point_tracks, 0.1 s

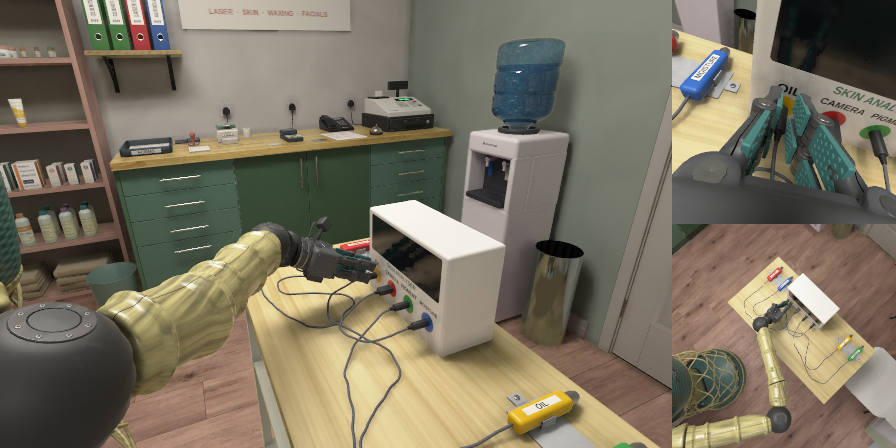R 61 101 841, 84 26 48, 39 33 -86, 14. Camera 483, -3 -93 -37
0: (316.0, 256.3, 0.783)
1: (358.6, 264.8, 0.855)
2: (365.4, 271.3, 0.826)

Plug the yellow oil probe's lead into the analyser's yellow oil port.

0: (319.7, 256.3, 0.787)
1: (363.5, 265.2, 0.853)
2: (367.6, 269.1, 0.836)
